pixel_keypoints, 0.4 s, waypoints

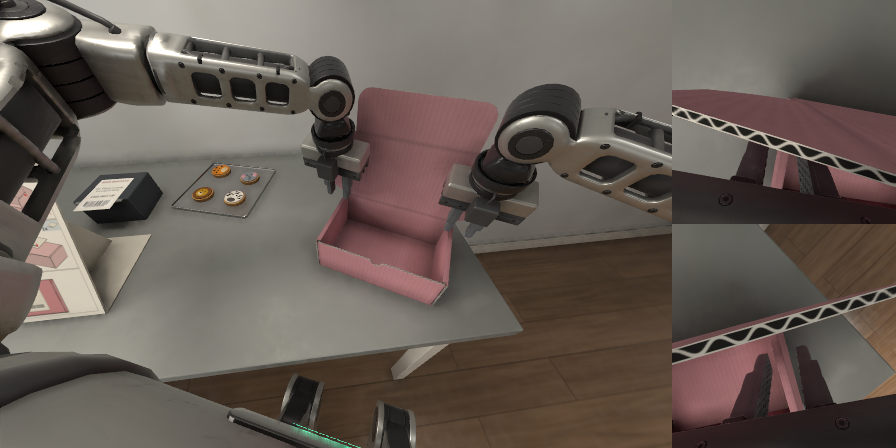R 228 5 412, 9 52 85, 91 31 -29, 25. L 7 -73 479, 7 51 86, 90 33 -27, 25. Base. Head 15 48. Camera 420, 0 -68 -74

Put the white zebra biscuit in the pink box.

R654439501597494514646516486 L484377511509453496474437519 B500500500
